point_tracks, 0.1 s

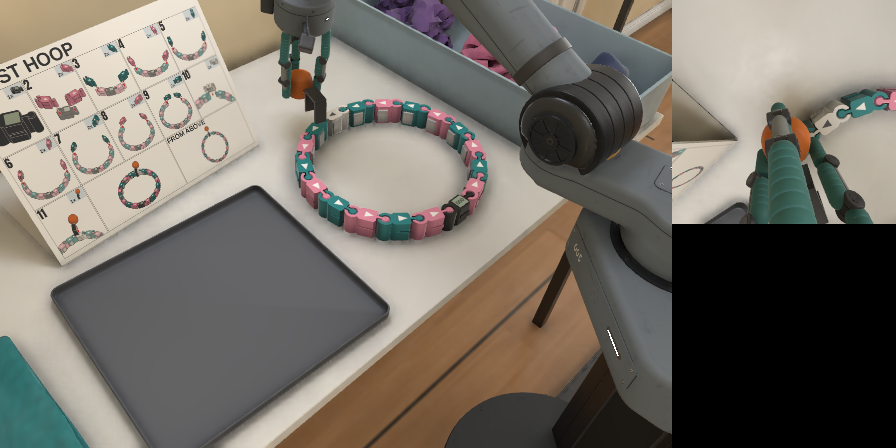R -68 -262 1142, -10 58 81, 68 -55 48, 50. Base. Camera 766, 3 -68 -73
0: (302.1, 27.7, 1.045)
1: (284.8, 90.1, 1.126)
2: (311.6, 73.3, 1.159)
base: (0.000, 0.000, 0.000)

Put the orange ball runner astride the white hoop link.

0: (312.3, 23.9, 1.081)
1: (297.2, 84.1, 1.163)
2: (313.8, 68.0, 1.195)
